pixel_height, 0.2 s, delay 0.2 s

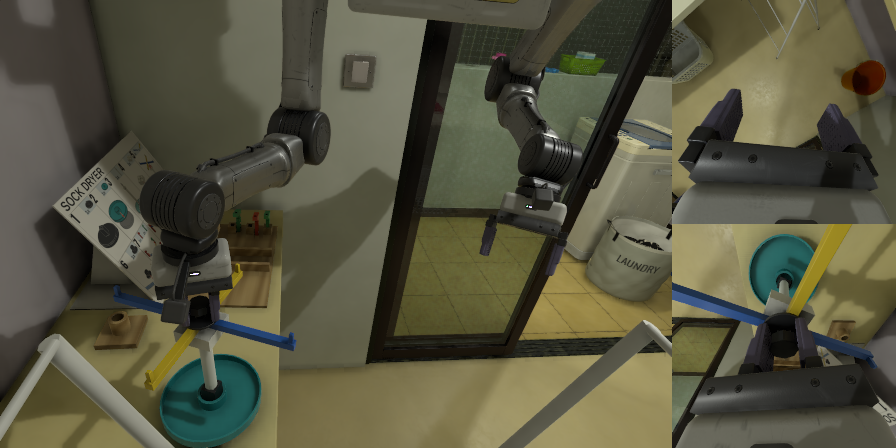R -166 412 405, 0 100 -1, -95 0 -32, 29. L 339 372 524, -21 87 -45, -80 11 59, 94. Base. Camera 645, 4 53 85, 100 -8 0

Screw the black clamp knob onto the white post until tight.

R199308231500500500515 L516257274 B500500500
